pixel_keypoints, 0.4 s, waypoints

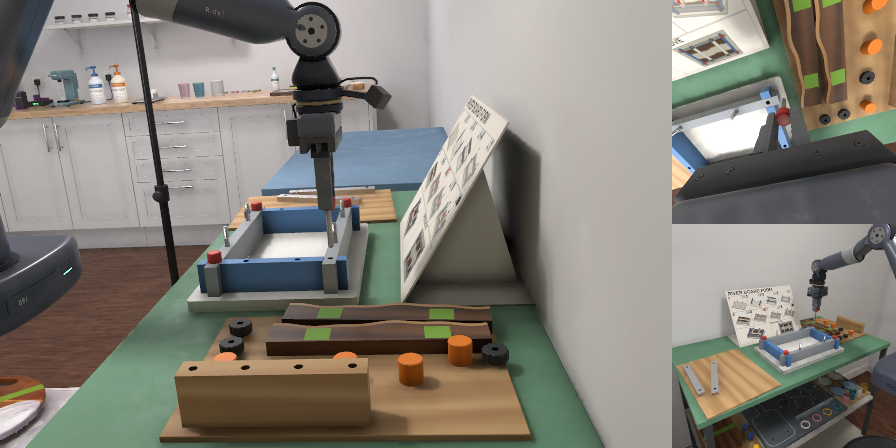R -13 -36 856, 7 96 28, -9 28 -95, 19. Base. Camera 379, -7 -96 -28

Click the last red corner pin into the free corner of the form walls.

R483350550490470537489475560 B500500500
